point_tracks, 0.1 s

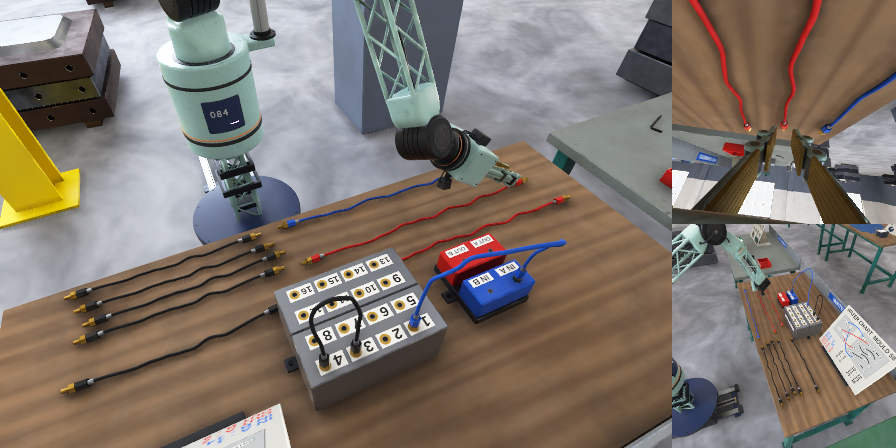R 431 -128 1001, 76 12 64, -42 -66 63, 30. Base. Camera 721, -3 -68 -73
0: (479.9, 162.1, 0.924)
1: (511.4, 178.3, 0.985)
2: (497.9, 167.1, 1.016)
base: (0.000, 0.000, 0.000)

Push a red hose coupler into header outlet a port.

0: (486.1, 163.4, 0.934)
1: (516.6, 179.0, 0.996)
2: (502.8, 167.9, 1.027)
